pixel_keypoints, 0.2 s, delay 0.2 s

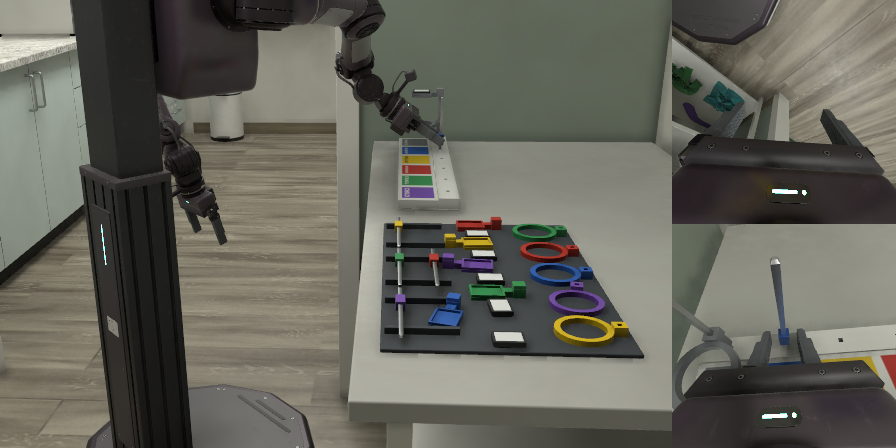R 248 -208 1891, 83 55 12, -8 33 -94, 36. L -321 23 1971, 24 84 49, -65 -24 72, 110. Base. Camera 1305, -1 -94 -33

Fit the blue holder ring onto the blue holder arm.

R549315488589355488589362488 L358452500 B500500500
